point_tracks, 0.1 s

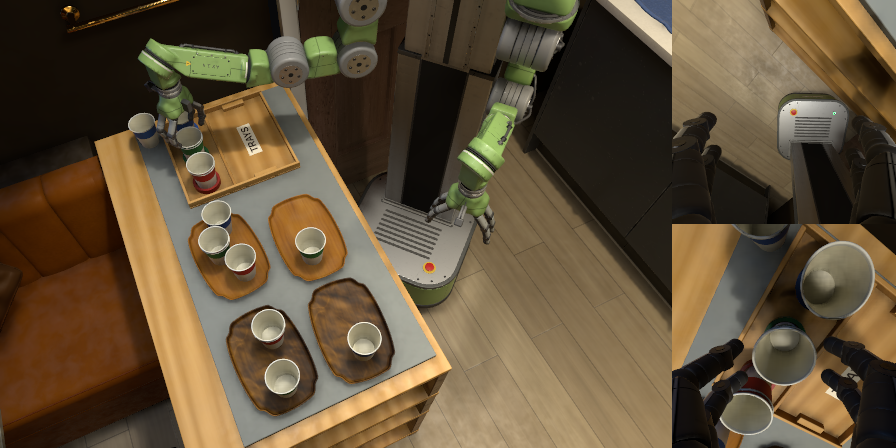R -415 -257 1494, 0 52 86, 52 -73 44, 78, tips 18 -47 147, 18 47 147, -18 47 147, -18 -47 147. L 304 -2 1342, 2 52 85, -91 -35 24, 126, tips 18 74 147, 18 -74 147, -18 -74 147, -18 74 147. Base. Camera 2048, -2 -52 -85
0: (172.5, 98.0, 1.392)
1: (171.9, 141.1, 1.473)
2: (194.8, 117.7, 1.516)
3: (0.018, -0.047, 0.147)
4: (0.018, 0.047, 0.147)
5: (-0.018, 0.047, 0.147)
6: (-0.018, -0.047, 0.147)
10: (467.9, 194.8, 1.240)
11: (430.7, 212.0, 1.360)
12: (487.7, 232.9, 1.325)
13: (0.018, 0.074, 0.147)
14: (0.018, -0.074, 0.147)
15: (-0.018, -0.074, 0.147)
16: (-0.018, 0.074, 0.147)
base: (0.000, 0.000, 0.000)

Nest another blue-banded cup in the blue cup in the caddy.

0: (157.5, 90.9, 1.396)
1: (157.8, 134.8, 1.476)
2: (181.7, 110.8, 1.521)
3: (0.018, -0.048, 0.147)
4: (0.018, 0.049, 0.147)
5: (-0.018, 0.049, 0.147)
6: (-0.018, -0.049, 0.147)
10: (468.0, 194.8, 1.240)
11: (430.8, 212.0, 1.360)
12: (487.8, 232.9, 1.325)
